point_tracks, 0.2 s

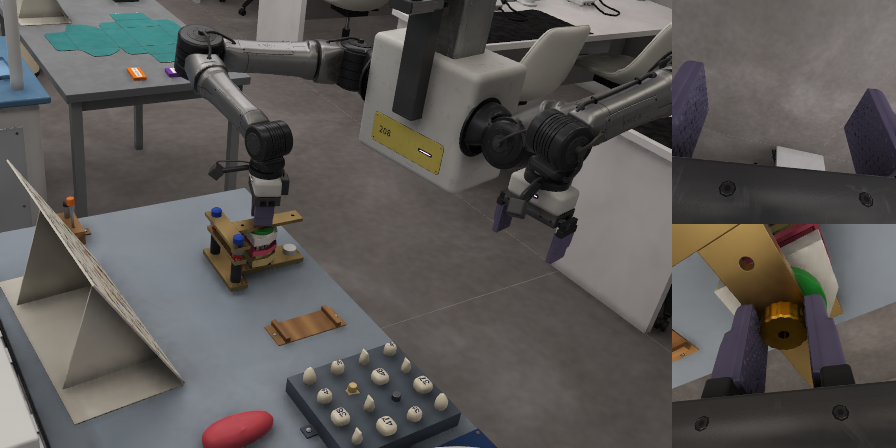R -155 -18 1575, -13 85 52, -22 -53 82, 28. L 308 21 1202, -13 84 52, -67 -46 58, 94. Base. Camera 948, 13 -85 -52
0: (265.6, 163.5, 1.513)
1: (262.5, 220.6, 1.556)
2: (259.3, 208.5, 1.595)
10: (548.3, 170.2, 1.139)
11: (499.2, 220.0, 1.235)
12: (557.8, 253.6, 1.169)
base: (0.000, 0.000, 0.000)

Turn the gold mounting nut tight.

0: (265.6, 165.2, 1.516)
1: (259.0, 218.2, 1.569)
2: (262.5, 213.7, 1.586)
10: (548.3, 170.1, 1.139)
11: (499.3, 219.9, 1.235)
12: (557.8, 253.5, 1.169)
